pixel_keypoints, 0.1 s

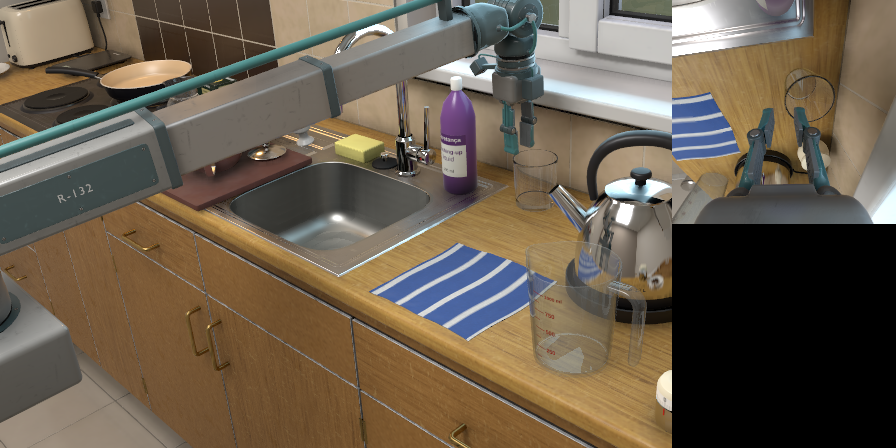R 321 -144 1494, 14 87 48, 80 -39 46, 26. Camera 1615, -10 -89 -45

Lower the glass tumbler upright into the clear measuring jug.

R678278503673381502690367503
